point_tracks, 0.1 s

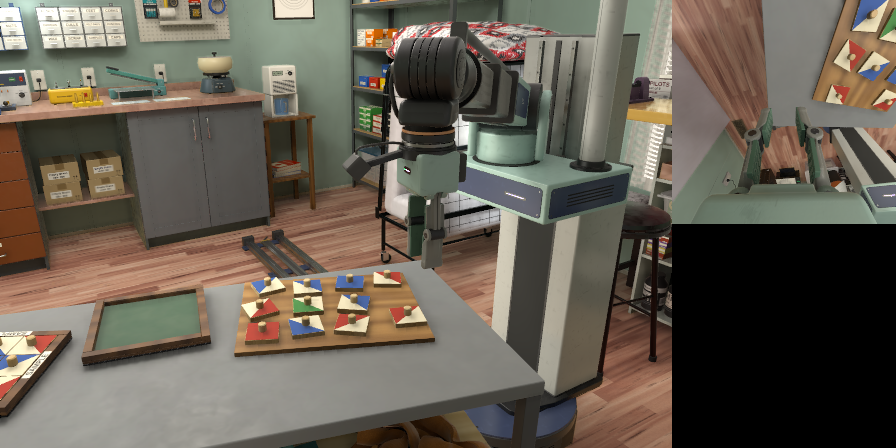R 115 34 688, 3 94 34, -30 -32 90, 30. Base. Camera 475, -3 -94 -34
0: (426.2, 159.0, 0.647)
1: (432.2, 256.4, 0.665)
2: (414.7, 242.5, 0.710)
base: (0.000, 0.000, 0.000)

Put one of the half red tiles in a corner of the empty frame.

0: (417.4, 183.5, 0.723)
1: (422.0, 270.4, 0.741)
2: (409.0, 256.6, 0.787)
